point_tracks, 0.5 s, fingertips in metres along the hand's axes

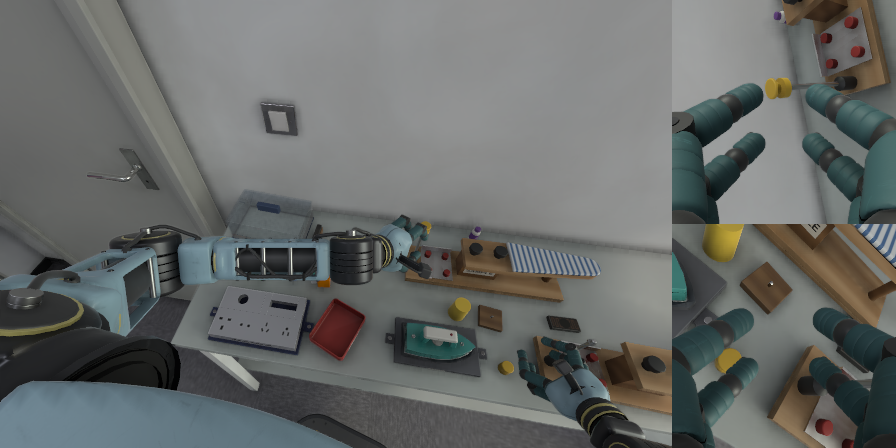R 414 268 597, 3 -23 97, 82 -55 -16, 35, tips 18 -26 131, 19 26 131, -19 25 131, -19 -26 131. L 161 39 624, 62 -7 78, -29 91 31, 25, tips 19 21 131, 19 -21 131, -19 -21 131, -19 21 131. Base. Head 23 52. Camera 1569, 0 -62 -79
0: (585.9, 403.8, 0.481)
1: (526.2, 361.4, 0.602)
2: (551.5, 348.2, 0.593)
3 thumb: (0.018, -0.026, 0.131)
4 index: (0.019, 0.026, 0.131)
5 middle: (-0.019, 0.025, 0.131)
6 ring: (-0.019, -0.026, 0.131)
10: (382.7, 248.9, 0.530)
11: (407.0, 250.5, 0.631)
12: (414.8, 231.6, 0.617)
13 thumb: (0.019, 0.021, 0.131)
14 index: (0.019, -0.021, 0.131)
15 middle: (-0.019, -0.021, 0.131)
16 ring: (-0.019, 0.021, 0.131)
base: (0.000, 0.000, 0.000)
head: (0.401, 0.902)

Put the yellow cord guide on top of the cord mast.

0: (571.6, 411.5, 0.534)
1: (507.9, 368.3, 0.643)
2: (529.8, 360.8, 0.651)
4 index: (0.019, 0.025, 0.131)
5 middle: (-0.019, 0.025, 0.130)
10: (382.8, 249.0, 0.531)
11: (407.0, 250.7, 0.631)
12: (415.0, 231.6, 0.617)
